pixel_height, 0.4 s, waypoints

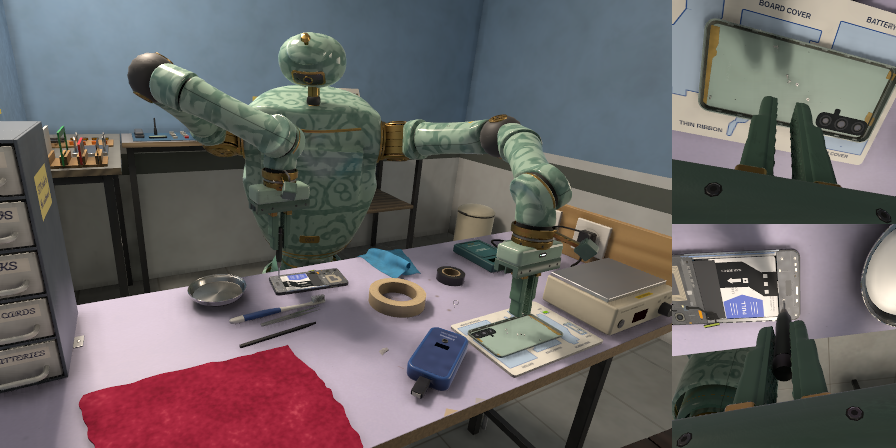R -100 324 769, -1 100 0, -85 -1 -53, 11. L 345 367 624, 2 100 -7, -88 -1 -47, 12. Base. Camera 419, 2 34 94, 100 -5 0

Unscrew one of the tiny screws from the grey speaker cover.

R278242094499478501489 L520306053 B500500500
